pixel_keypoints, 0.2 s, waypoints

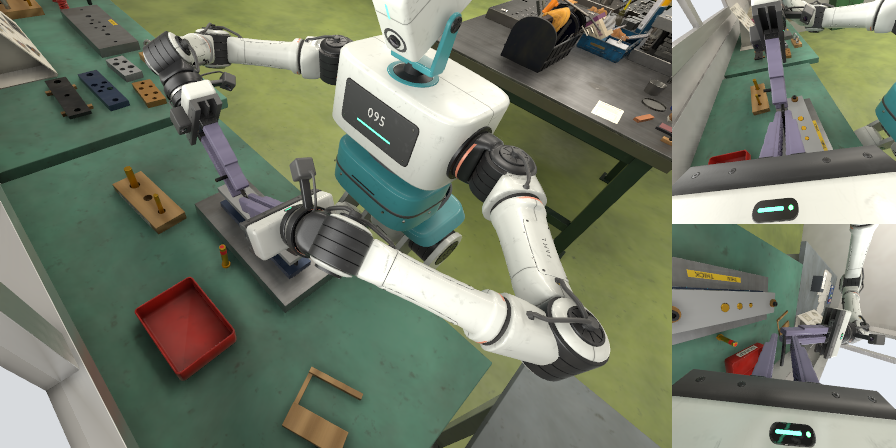R -172 -67 615, 48 88 0, 41 -23 -88, 24. L -149 -36 610, -60 -24 77, 77 -42 47, 6. Base. Camera 647, 12 -64 -76

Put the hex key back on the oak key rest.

R362333499394429500397415500 L447491500420464498409471502 B500500500
